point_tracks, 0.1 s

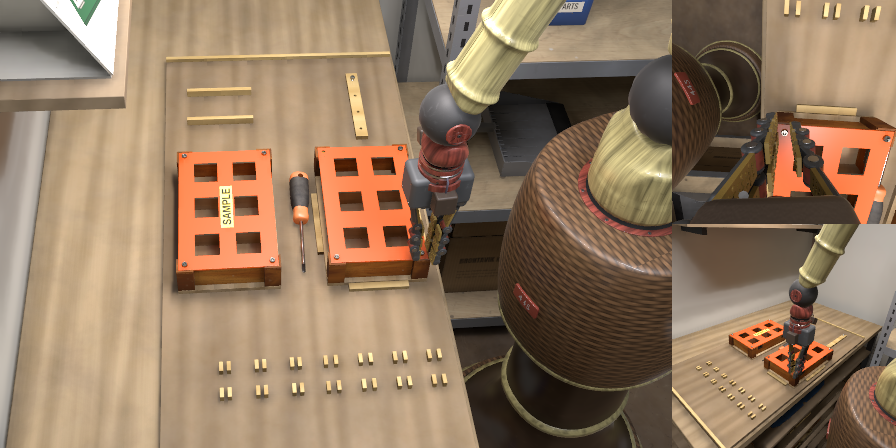R 137 36 1460, -5 65 76, -98 12 -17, 15. Base. Camera 1208, 5 -65 -75
0: (433.8, 194.1, 1.369)
1: (434.5, 245.2, 1.463)
2: (413.0, 248.1, 1.457)
base: (0.000, 0.000, 0.000)

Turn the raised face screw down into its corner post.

0: (435.7, 193.4, 1.371)
1: (433.5, 240.6, 1.469)
2: (417.7, 251.6, 1.453)
